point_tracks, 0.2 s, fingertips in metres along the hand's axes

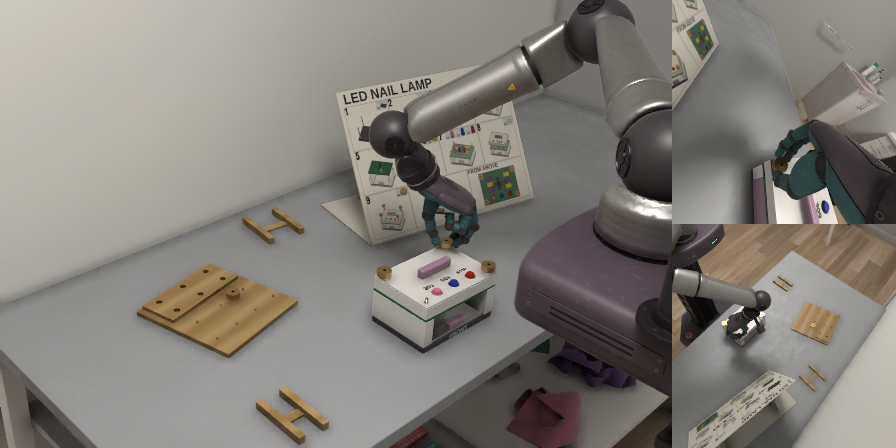R 191 25 1560, -4 87 50, 99 -4 15, 17, tips 14 30 124, 24 62 125, 6 63 125, -10 40 60, -21 40 54. Base. Camera 891, 3 -87 -49
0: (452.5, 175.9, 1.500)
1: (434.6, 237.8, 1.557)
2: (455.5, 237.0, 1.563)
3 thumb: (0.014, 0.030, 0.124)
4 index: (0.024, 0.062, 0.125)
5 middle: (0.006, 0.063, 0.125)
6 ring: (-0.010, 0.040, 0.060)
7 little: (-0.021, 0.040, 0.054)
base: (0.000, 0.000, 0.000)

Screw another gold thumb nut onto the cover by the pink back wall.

0: (452.1, 176.2, 1.501)
1: (439.1, 236.1, 1.565)
2: (451.0, 239.7, 1.555)
3 thumb: (0.017, 0.042, 0.121)
4 index: (0.023, 0.056, 0.123)
5 middle: (0.006, 0.058, 0.123)
6 ring: (-0.010, 0.041, 0.057)
7 little: (-0.021, 0.041, 0.052)
